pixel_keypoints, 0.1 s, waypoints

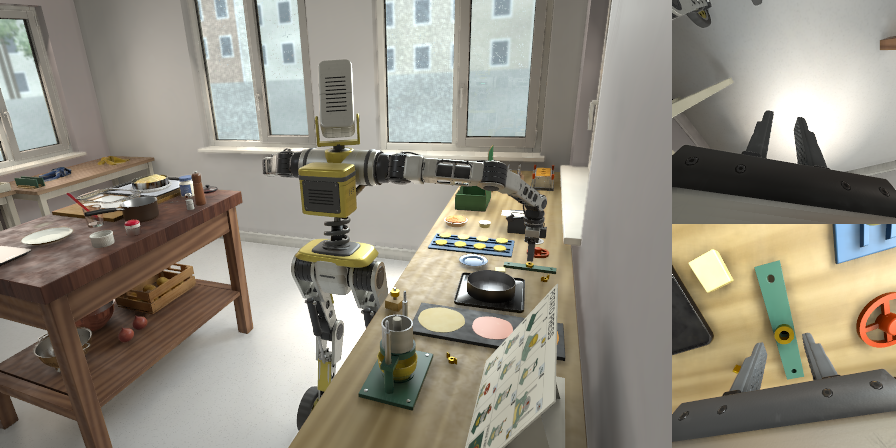R 731 116 1715, 7 94 35, 43 -34 84, 46. L 7 -79 2184, 7 94 35, -56 -25 79, 28. Base. Camera 807, -6 -94 -35

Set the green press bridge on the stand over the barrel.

R694504503691554503692544503 L499438500498472500503476500 B500500500
